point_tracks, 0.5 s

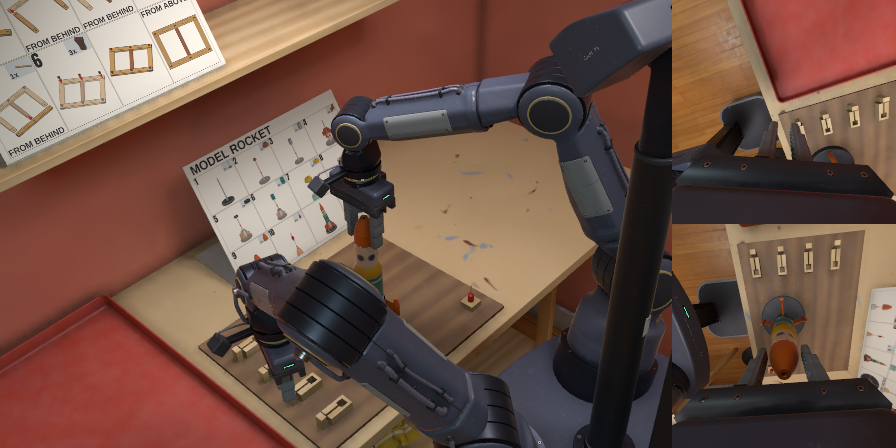R 50 18 1425, 8 79 61, -69 -40 61, 47. L -79 257 1287, 9 78 61, -36 -55 75, 17. Base. Camera 1167, -8 -79 -61
0: (359.9, 176.4, 1.352)
1: (377.8, 241.2, 1.404)
2: (350.4, 225.4, 1.445)
10: (274.8, 332.9, 1.213)
11: (281.0, 378.4, 1.301)
12: (288.6, 395.0, 1.273)
base: (0.000, 0.000, 0.000)

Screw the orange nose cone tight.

0: (359.8, 176.5, 1.352)
1: (382.5, 229.3, 1.430)
2: (345.4, 237.5, 1.420)
10: (274.6, 332.9, 1.213)
11: (280.9, 378.3, 1.301)
12: (288.4, 394.9, 1.273)
